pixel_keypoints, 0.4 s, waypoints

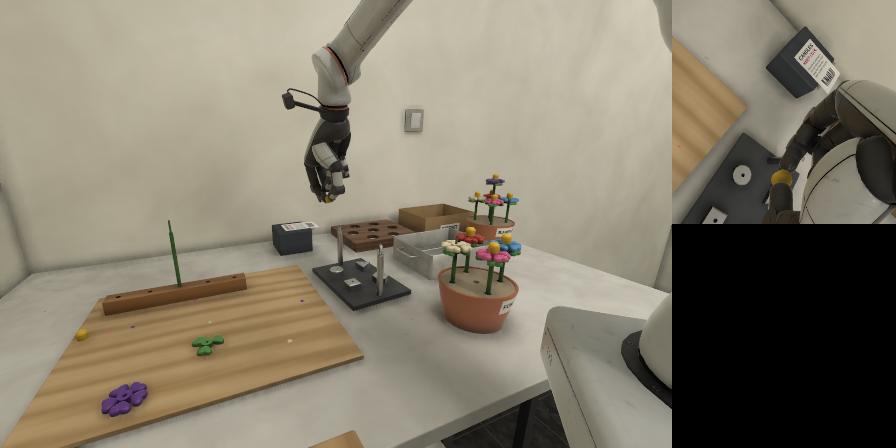R -11 -52 739, 25 97 5, -42 6 91, 3, tips 25 48 154, 26 83 157, 9 63 91, -15 59 82, -31 58 74. Base. Camera 365, -1 -96 -27

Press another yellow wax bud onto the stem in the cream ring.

R523384412542461419535464405t501503499i500497499m500500500r500500500l501500500 B500500500
